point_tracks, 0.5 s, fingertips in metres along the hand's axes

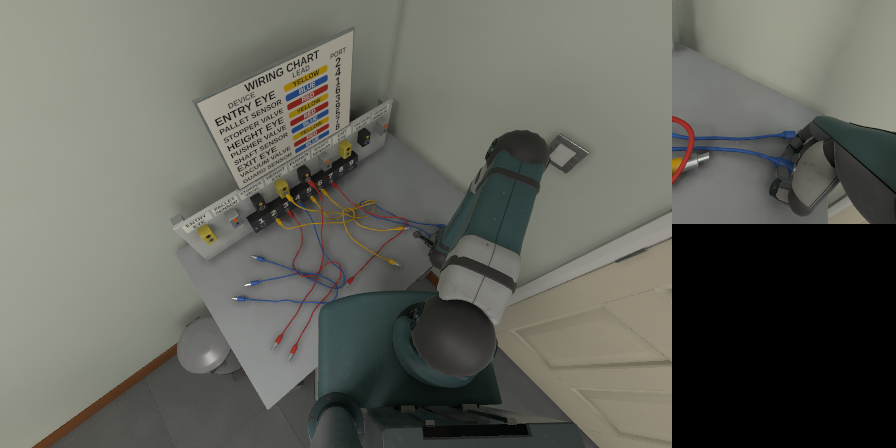R 346 51 1043, -17 18 97, 78 -58 25, 2, tips 17 34 106, 18 58 108, 6 45 63. Camera 941, 0 -47 -88
0: (449.1, 232.3, 0.927)
1: (428.5, 239.0, 1.040)
2: (432.8, 235.4, 1.046)
3 thumb: (0.017, 0.034, 0.106)
4 index: (0.018, 0.058, 0.108)
5 middle: (0.006, 0.045, 0.063)

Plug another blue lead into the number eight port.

0: (447.6, 235.3, 0.925)
1: (426.9, 240.5, 1.039)
2: (430.9, 237.3, 1.044)
3 thumb: (0.018, 0.044, 0.101)
4 index: (0.020, 0.049, 0.103)
